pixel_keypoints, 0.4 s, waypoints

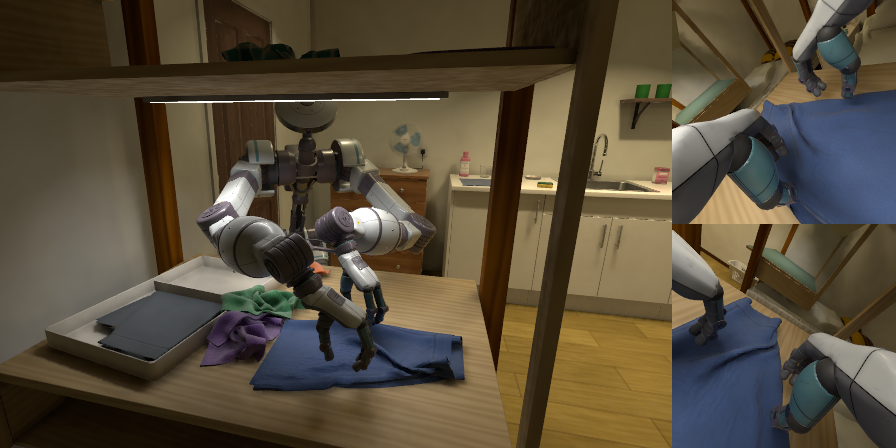R 18 288 829, 0 96 27, 94 8 -32, 47, tips 22 24 153, 30 92 154, 6 92 154. L 63 244 1007, 0 96 28, -71 -19 68, 47, tips 22 -24 153, 30 -92 154, 6 -92 154. Base. Camera 1383, 0 -96 -27

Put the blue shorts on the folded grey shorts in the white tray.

R507633524493701521524708523t500500500i500499500m500500500 L523585512515642506531653511t500500500i500499500m500500500 B500500500
